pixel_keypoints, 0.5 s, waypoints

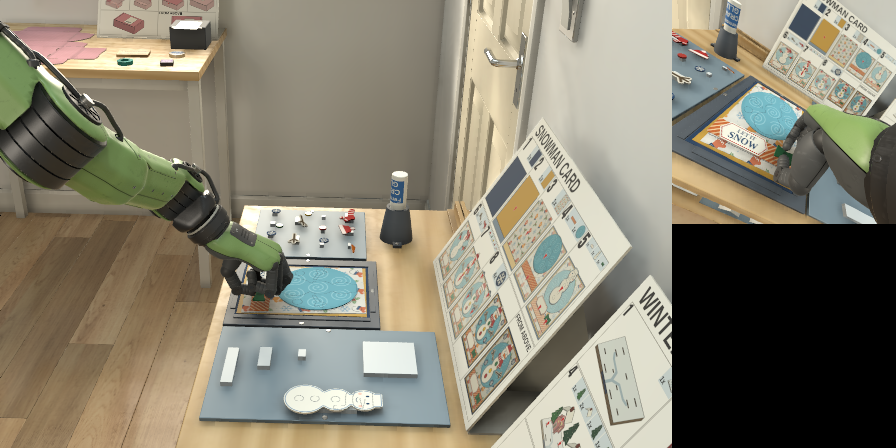R -114 112 1181, 4 86 50, 100 -1 -6, 2, tips 18 34 106, 18 58 108, 7 44 67, -10 42 60. Base. Camera 645, 2 -89 -45

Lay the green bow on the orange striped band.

R418511508419615502431615502t500502499i500497499m500501499r500500500 B500500500
